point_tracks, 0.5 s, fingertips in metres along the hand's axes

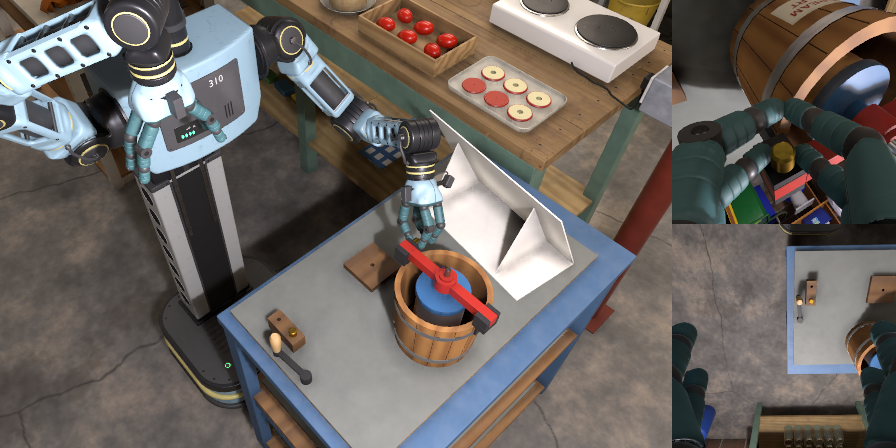R -238 -113 882, 0 64 77, 75 -51 42, 112, tips 19 -66 131, 19 66 131, -19 66 131, -19 -66 131. L 184 33 1255, 7 96 27, 57 18 -80, 0, tips 19 6 131, 19 -7 131, -19 -16 131, -19 14 131. Base. Camera 1199, 0 -64 -77
0: (156.1, 81.0, 0.790)
1: (135.9, 167.9, 0.855)
2: (212.3, 127.5, 0.910)
3 thumb: (0.019, -0.066, 0.131)
4 index: (0.019, 0.066, 0.131)
5 middle: (-0.019, 0.066, 0.131)
6 ring: (-0.019, -0.066, 0.131)
10: (419.9, 183.1, 1.222)
11: (425.1, 239.4, 1.247)
12: (418.6, 237.5, 1.263)
13 thumb: (0.019, 0.006, 0.131)
14 index: (0.019, -0.007, 0.131)
15 middle: (-0.019, -0.016, 0.131)
16 ring: (-0.019, 0.014, 0.131)
base: (0.000, 0.000, 0.000)

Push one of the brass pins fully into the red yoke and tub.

0: (155.8, 81.2, 0.790)
1: (135.7, 168.1, 0.855)
2: (212.1, 127.6, 0.910)
10: (419.7, 183.3, 1.222)
11: (429.7, 241.0, 1.235)
12: (413.8, 236.2, 1.274)
13 thumb: (0.019, 0.023, 0.131)
14 index: (0.019, -0.022, 0.131)
15 middle: (-0.019, -0.024, 0.131)
16 ring: (-0.019, 0.024, 0.131)
